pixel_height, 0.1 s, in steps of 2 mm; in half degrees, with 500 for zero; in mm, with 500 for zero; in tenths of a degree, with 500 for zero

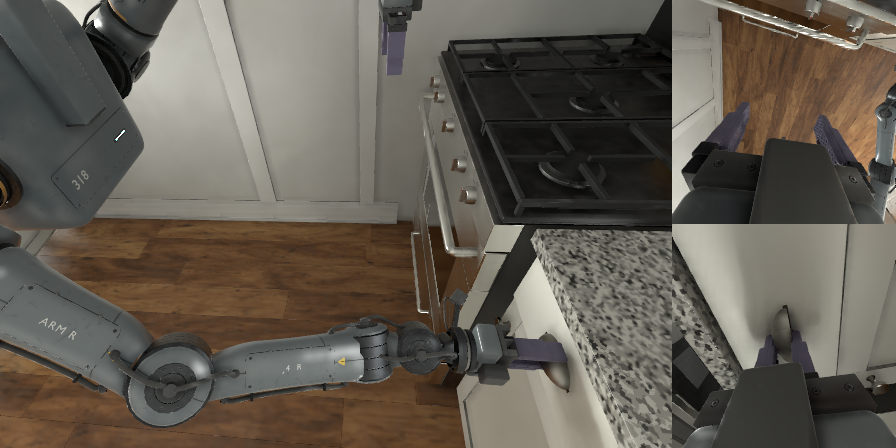R 305 533 202, 100 4 -8, -4 100 1, 23. L 93 238 669, 0 100 0, -2 0 -100, 94. Base. Camera 1323, -4 72 69, 100 6 0

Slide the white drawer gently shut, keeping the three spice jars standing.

R551355394500500501477 L390056542 B500500500
